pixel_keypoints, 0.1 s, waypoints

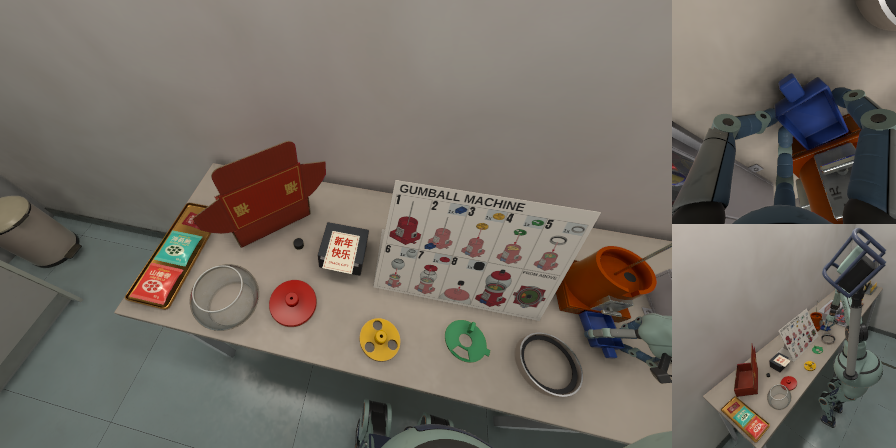R 668 274 670, -1 43 90, -33 -85 40, 47, tips 0 -15 145, 55 33 147, -12 9 145. Base. Camera 736, 0 -56 -83

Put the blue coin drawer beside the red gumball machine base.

R832661507786685510771651502t500506498i483489501m504500498 B500500500
